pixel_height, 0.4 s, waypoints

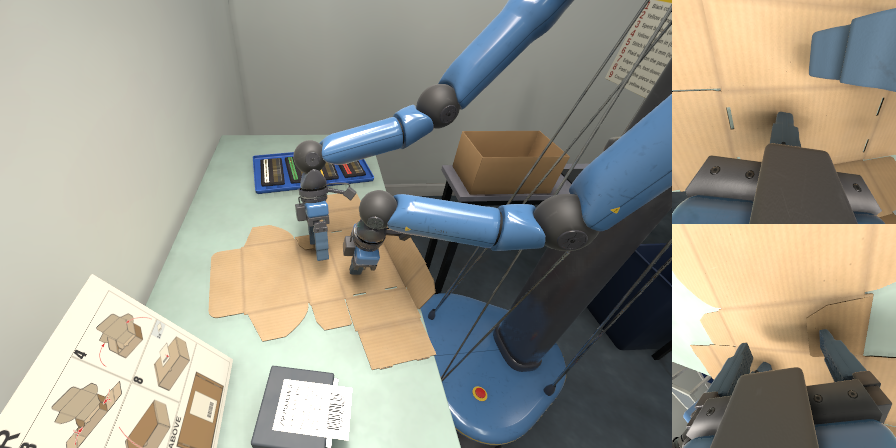R -31 591 595, 9 93 -36, -22 37 90, 94. L 62 618 547, -13 98 18, -6 -18 98, 0. Base. Camera 635, 1 65 76, 100 -2 0

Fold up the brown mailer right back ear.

R318241057501500503499 L359261061500498500500 B500500500
